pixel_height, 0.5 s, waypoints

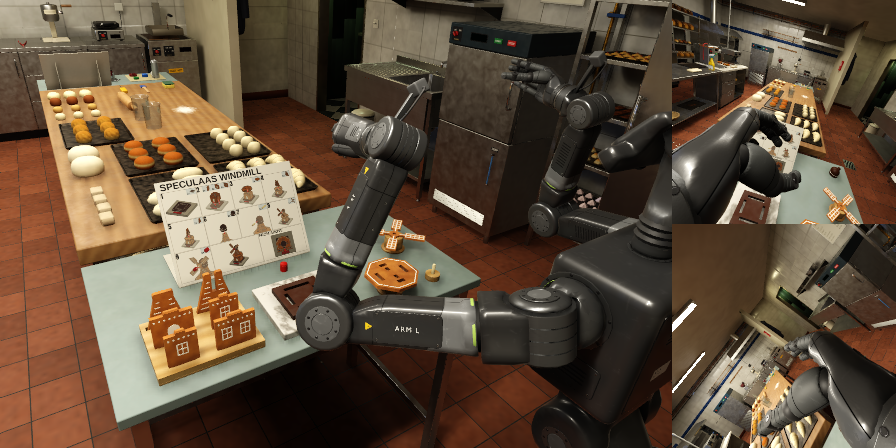R 434 197 1168, -88 -12 45, 46 -9 88, 96, tips 15 -12 123, 21 106 124, 4 106 125, -13 107 122, -28 104 102. L 68 298 893, 25 54 81, 86 26 -44, 43, tips 15 -18 124, 24 -75 126, 6 -76 125, -10 -40 66, -21 -39 60. Base. Camera 812, 2 48 88, 100 -4 0

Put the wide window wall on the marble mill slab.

R510069615 L318193400442507542498t500499500i500501500m501501500r500500500l500500500 B500500500
